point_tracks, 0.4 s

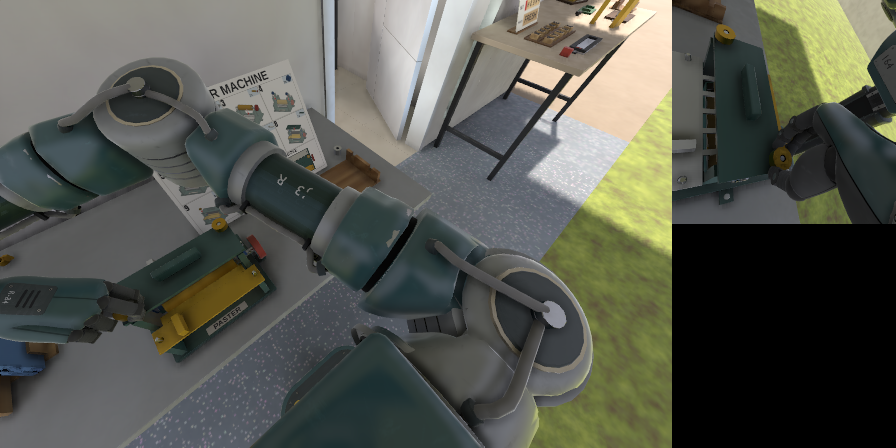R -341 139 380, 0 54 84, 100 -8 5, 18, tips 15 31 124, 24 64 125, 5 64 125, -10 43 56, -22 42 51. Base. Head -39 57. Camera 547, 0 -55 -84
0: (43.9, 285.7, 0.279)
1: (108.5, 311.3, 0.379)
2: (133.4, 308.9, 0.381)
3: (0.015, 0.031, 0.124)
4: (0.024, 0.064, 0.125)
5: (0.005, 0.064, 0.125)
6: (-0.010, 0.043, 0.056)
7: (-0.022, 0.042, 0.051)
base: (0.000, 0.000, 0.000)
head: (-0.685, 0.989)

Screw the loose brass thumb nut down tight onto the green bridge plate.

0: (45.2, 285.5, 0.279)
1: (118.8, 305.2, 0.384)
2: (125.1, 315.3, 0.375)
3: (0.016, 0.048, 0.118)
4: (0.022, 0.055, 0.122)
5: (0.006, 0.056, 0.122)
7: (-0.021, 0.041, 0.051)
